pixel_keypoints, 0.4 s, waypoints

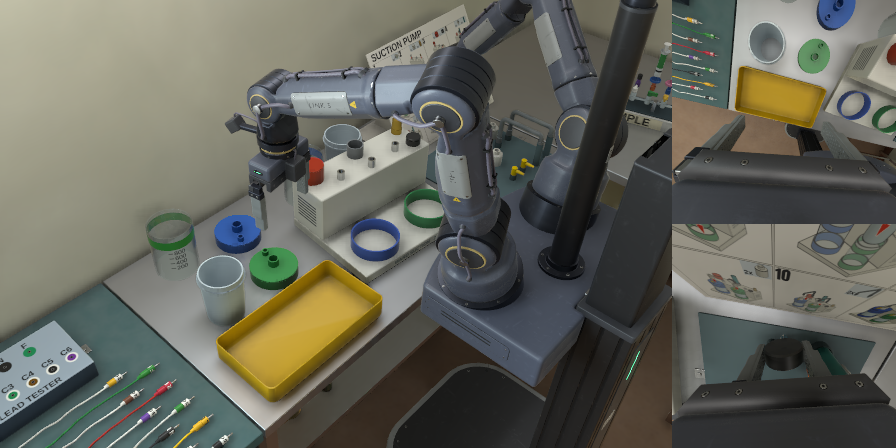R 312 -253 1888, 0 75 66, 48 -58 66, 51. L -96 -36 1249, 0 75 67, 56 -55 62, 110. Base. Camera 1121, 0 -75 -66

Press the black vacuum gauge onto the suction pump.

R619292493609358495618342491 B500500500
